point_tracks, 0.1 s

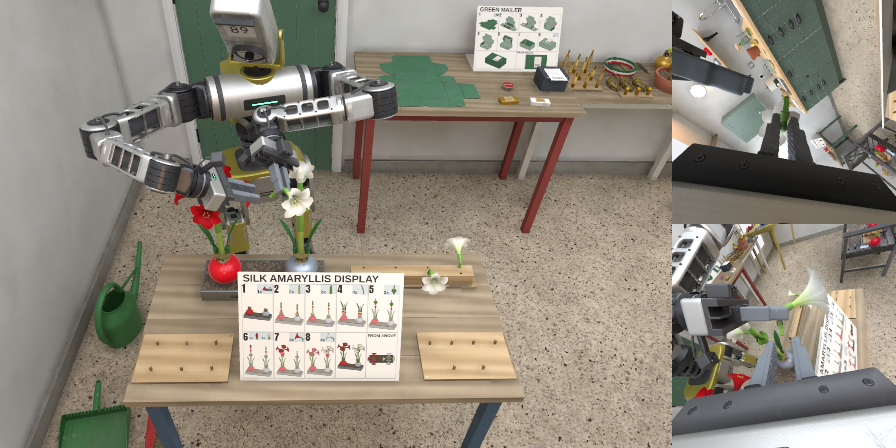R -189 -68 1165, 72 13 68, 40 72 -57, 22. L -122 -79 1192, 24 84 -48, 66 22 72, 12. Base. Camera 1254, 3 -73 -68
0: (202.0, 182.5, 1.083)
1: (247.4, 186.0, 1.177)
2: (253.2, 198.9, 1.153)
10: (272.0, 147.7, 1.250)
11: (286.7, 190.2, 1.204)
12: (276.6, 186.5, 1.181)
base: (0.000, 0.000, 0.000)

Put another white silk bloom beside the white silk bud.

0: (202.1, 182.5, 1.084)
1: (247.6, 186.1, 1.177)
2: (253.3, 199.0, 1.153)
10: (271.9, 147.7, 1.250)
11: (284.9, 189.6, 1.200)
12: (278.3, 187.2, 1.185)
